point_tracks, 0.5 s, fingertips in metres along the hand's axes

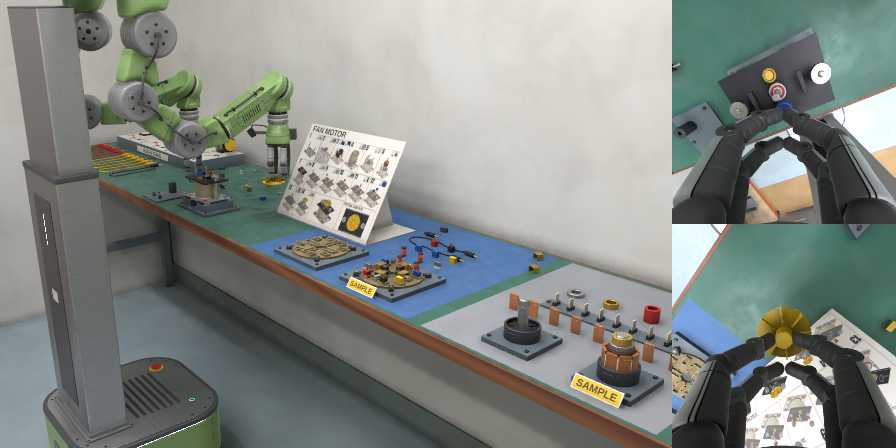R -165 -146 2076, 1 95 31, 7 -31 95, 16, tips 19 -15 146, 18 16 146, -18 9 144, -18 -8 144. L -449 -181 2229, 2 95 31, 23 29 -93, 0, tips 19 5 147, 18 -8 147, -18 -7 146, -18 6 146. Base. Camera 641, -2 -95 -30
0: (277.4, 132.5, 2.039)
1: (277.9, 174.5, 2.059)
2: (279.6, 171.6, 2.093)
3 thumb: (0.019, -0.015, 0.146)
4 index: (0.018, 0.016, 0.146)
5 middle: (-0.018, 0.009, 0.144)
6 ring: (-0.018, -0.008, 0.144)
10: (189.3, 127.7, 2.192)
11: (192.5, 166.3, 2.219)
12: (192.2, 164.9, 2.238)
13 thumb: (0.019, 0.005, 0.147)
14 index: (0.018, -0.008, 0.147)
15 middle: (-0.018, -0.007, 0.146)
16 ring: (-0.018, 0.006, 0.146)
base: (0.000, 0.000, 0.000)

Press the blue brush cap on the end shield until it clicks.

0: (277.4, 132.4, 2.039)
1: (278.2, 173.9, 2.066)
2: (279.2, 172.1, 2.086)
3 thumb: (0.019, -0.010, 0.144)
4 index: (0.018, 0.009, 0.143)
5 middle: (-0.018, 0.008, 0.144)
10: (189.6, 129.9, 2.194)
11: (192.8, 168.4, 2.221)
12: (192.6, 167.0, 2.240)
13 thumb: (0.019, 0.002, 0.145)
14 index: (0.018, -0.002, 0.144)
15 middle: (-0.018, -0.002, 0.145)
16 ring: (-0.018, 0.002, 0.145)
